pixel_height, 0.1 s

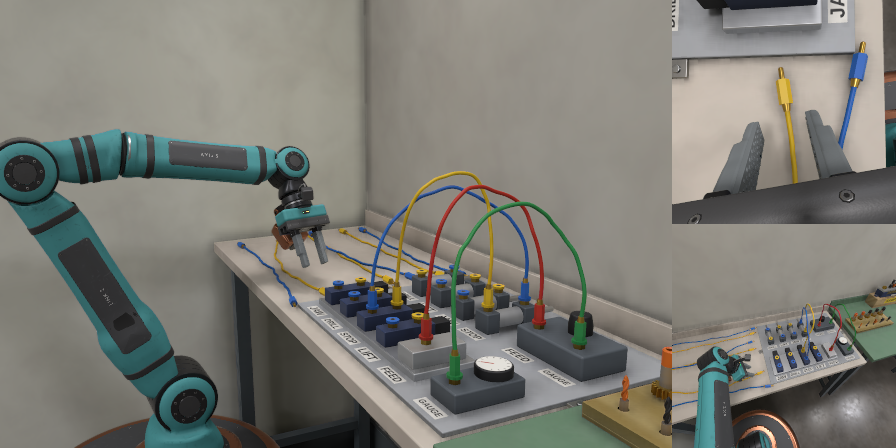R -57 381 1388, 27 88 -39, -82 0 -57, 38. Camera 453, 0 21 98, 100 2 0

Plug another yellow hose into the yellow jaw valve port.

R318270050501504500486
